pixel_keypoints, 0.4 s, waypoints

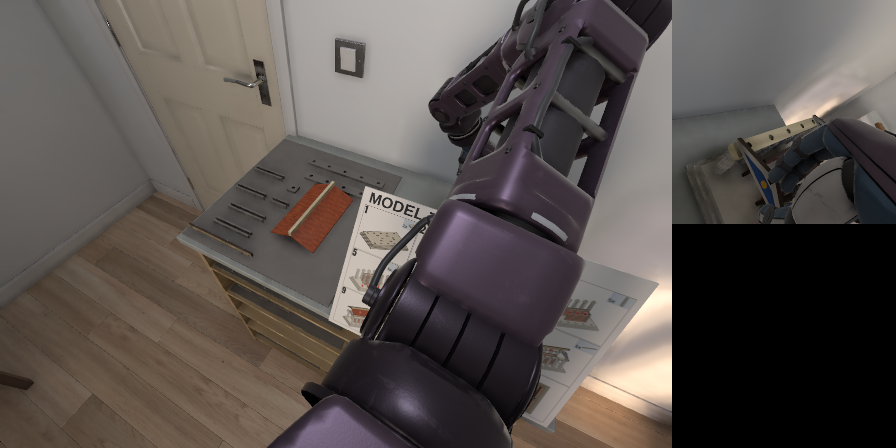R 306 -111 664, 1 66 75, 100 0 -2, 18, tips 13 24 104, 20 54 105, 6 55 105, -9 33 55, -18 33 50. Base. Head -56 50. Camera 614, 0 -64 -77

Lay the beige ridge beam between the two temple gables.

R627348511603423502618415521i500500500m500500500r500500499l500500500 B500500500 E501500
